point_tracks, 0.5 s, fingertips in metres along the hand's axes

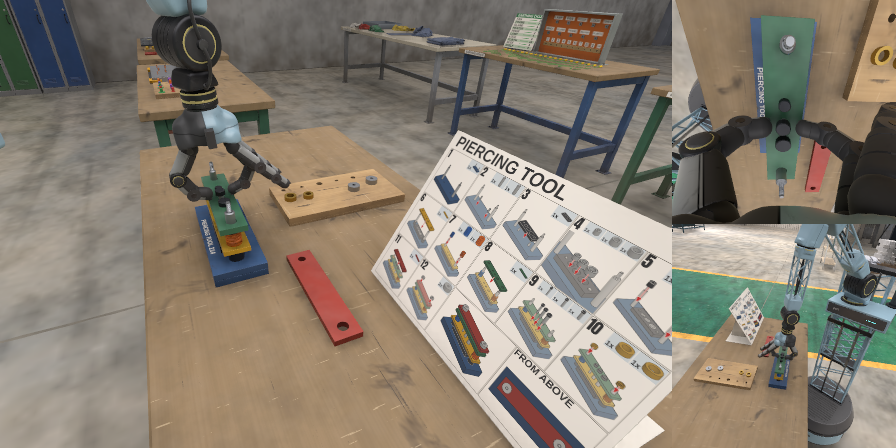R -230 -59 751, 3 83 56, 92 -24 32, 28, tips 0 -27 158, 30 123 159, 0 25 160, -30 125 157. Base. Camera 471, 1 -84 -54
0: (207.2, 135.8, 0.685)
1: (207.7, 196.0, 0.744)
2: (232.2, 190.8, 0.759)
3 thumb: (0.000, -0.027, 0.158)
4 index: (0.030, 0.123, 0.159)
5 middle: (0.000, 0.025, 0.160)
6 ring: (-0.030, 0.125, 0.157)
base: (0.000, 0.000, 0.000)

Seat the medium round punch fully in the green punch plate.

0: (207.1, 135.8, 0.684)
1: (211.3, 195.2, 0.746)
2: (228.6, 191.5, 0.757)
3 thumb: (0.000, -0.020, 0.158)
4 index: (0.030, 0.125, 0.156)
5 middle: (0.000, 0.016, 0.160)
